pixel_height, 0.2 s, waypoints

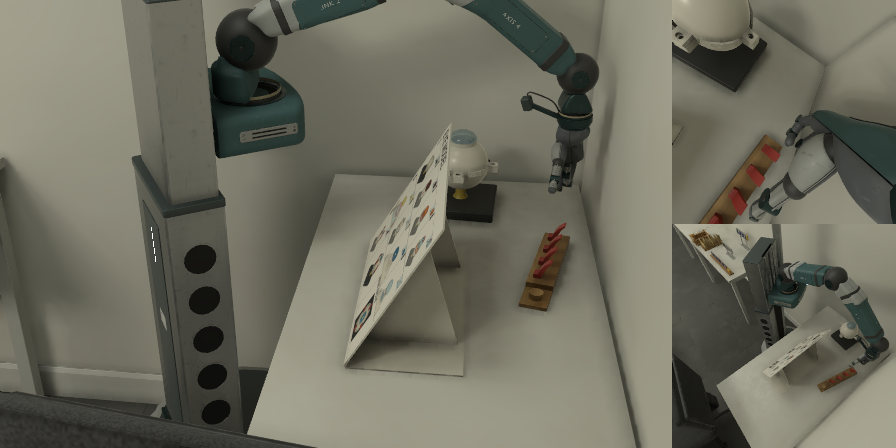R 417 770 1550, -23 81 -54, 38 59 72, 51, tips 15 -12 123, 23 68 99, 5 40 64. Base. Camera 887, -1 47 88, 100 2 0

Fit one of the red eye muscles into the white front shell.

R564210087500491504501t500500500i500500500m500500500 B500500500
